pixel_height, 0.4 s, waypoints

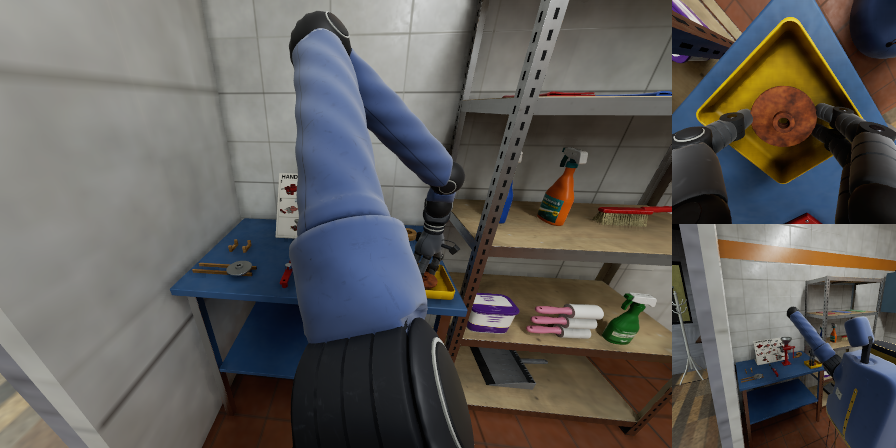R 298 525 675, -1 100 -1, -77 -1 -64, 79, tips 0 -52 176, 15 49 178, -15 49 178. Base. Head -75 25. Camera 552, 0 43 90, 100 0 0

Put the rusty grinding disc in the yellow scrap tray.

R423277025500500500485t500509499i500492499m500493499 B500500500 E500500
